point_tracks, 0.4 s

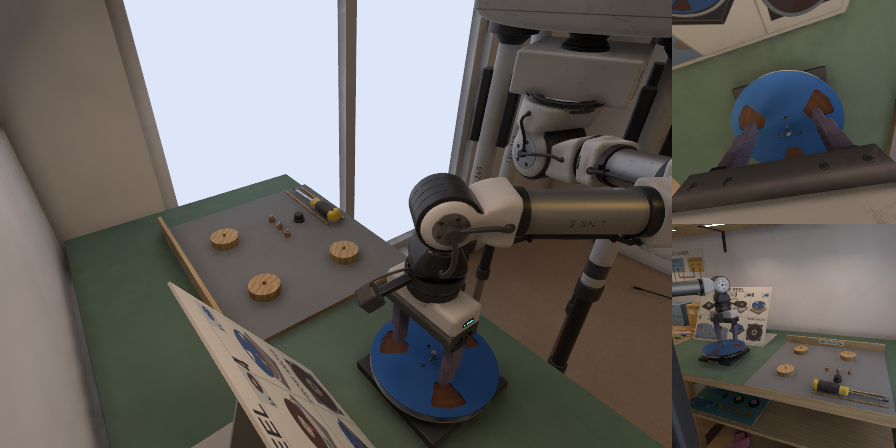R 117 174 539, 2 84 55, -57 -44 69, 76. Camera 520, -1 -84 -55
0: (431.4, 284.7, 0.473)
1: (448.3, 376.3, 0.506)
2: (397.3, 329.2, 0.572)

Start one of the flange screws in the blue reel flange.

0: (412.4, 261.9, 0.493)
1: (419.4, 341.2, 0.540)
2: (391.1, 317.0, 0.578)
